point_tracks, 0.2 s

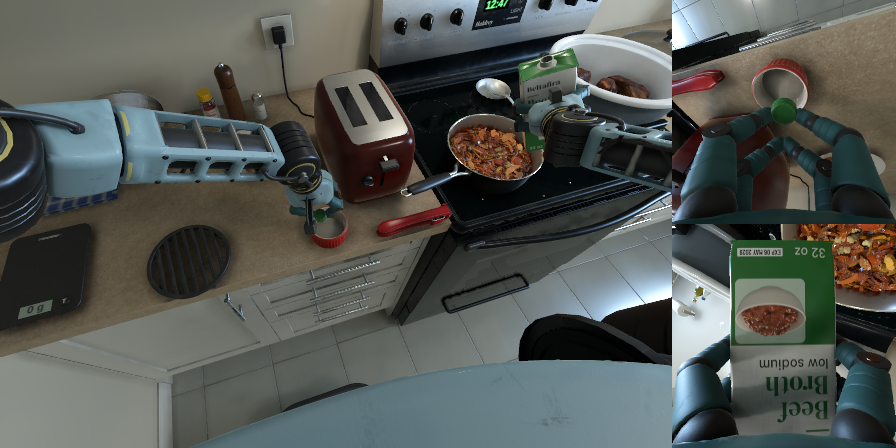R 437 -249 654, 33 -54 78, -88 13 46, 79, tips 19 -49 131, 19 47 131, -19 47 131, -19 -49 132. L -35 -40 650, 13 26 96, -99 10 10, 18, tips 18 17 130, 19 -18 130, -19 -5 130, -19 4 130. Camera 642, 0 -53 -85
0: (557.1, 119.7, 0.561)
1: (573.9, 96.0, 0.631)
2: (517.3, 110.7, 0.678)
3: (0.019, -0.049, 0.131)
4: (0.019, 0.047, 0.131)
5: (-0.019, 0.047, 0.131)
6: (-0.019, -0.049, 0.132)
10: (305.8, 181.0, 0.535)
11: (309.1, 204.6, 0.652)
12: (327.3, 202.6, 0.648)
13: (0.018, 0.017, 0.130)
14: (0.019, -0.018, 0.130)
15: (-0.019, -0.005, 0.130)
16: (-0.019, 0.004, 0.130)

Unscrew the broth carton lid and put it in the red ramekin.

0: (571.1, 122.9, 0.579)
1: (587.9, 99.9, 0.645)
2: (539.1, 113.6, 0.692)
3: (0.019, -0.010, 0.125)
4: (0.019, -0.013, 0.109)
5: (-0.019, -0.013, 0.108)
6: (-0.019, 0.011, 0.113)
10: (314.7, 194.4, 0.570)
11: (320.3, 213.2, 0.686)
12: (331.1, 212.2, 0.684)
13: (0.018, -0.014, 0.112)
14: (0.019, 0.028, 0.095)
15: (-0.019, 0.035, 0.093)
16: (-0.019, -0.036, 0.092)
